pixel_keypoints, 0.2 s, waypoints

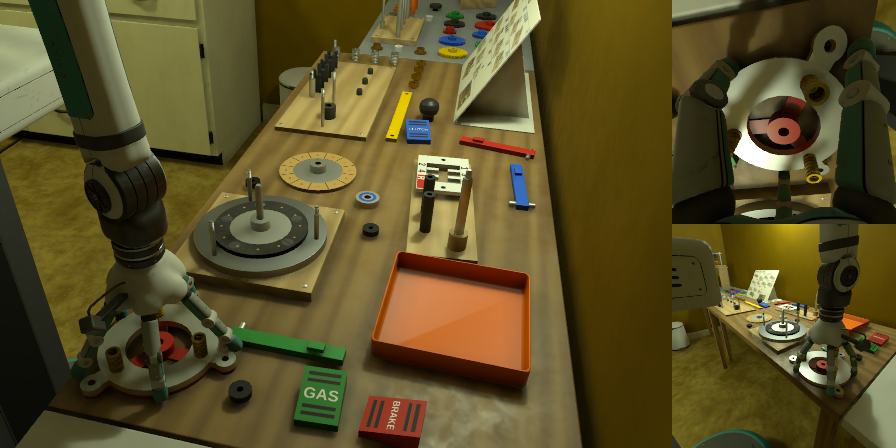R -241 161 809, -2 83 56, -26 -55 80, 156, tips 0 -86 147, 100 -32 140, 50 69 147, -51 70 147, -100 -33 140. Camera 613, 2 -82 -56

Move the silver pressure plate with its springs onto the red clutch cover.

R309572499324751497322609501t500500501i500500500m500501500r499500500l500500500
